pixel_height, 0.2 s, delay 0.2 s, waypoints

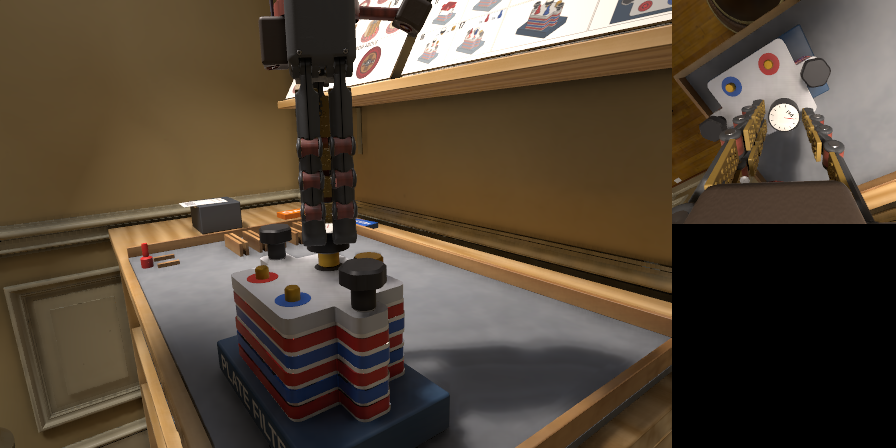R -12 74 364, 0 100 0, -9 0 100, 45. Camera 252, -1 23 97, 100 4 0

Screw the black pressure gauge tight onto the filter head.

R325214177500494500489
